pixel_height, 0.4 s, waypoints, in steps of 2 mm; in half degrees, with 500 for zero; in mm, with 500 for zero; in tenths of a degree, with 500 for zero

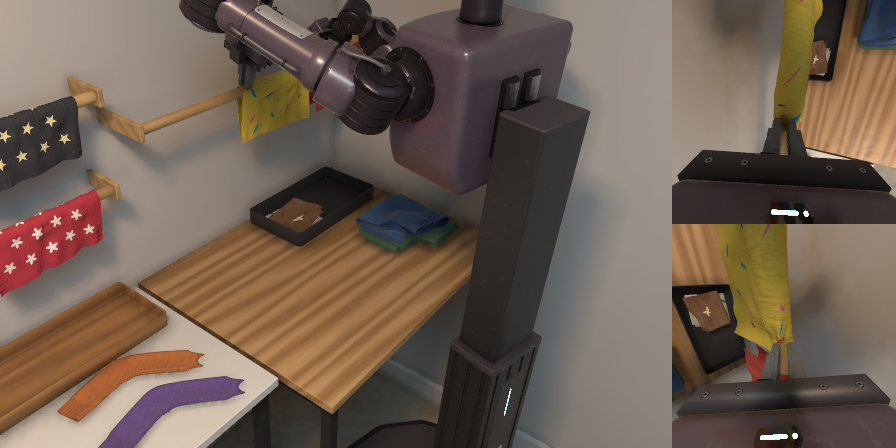R -60 540 1588, -55 71 45, -56 -71 44, 10. L -198 533 1427, -16 94 30, 75 31 -58, 9. Base. Camera 1822, 1 54 84, 100 -3 0

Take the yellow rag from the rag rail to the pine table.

R305063640500500500495 L244082643500500500495 B500500500
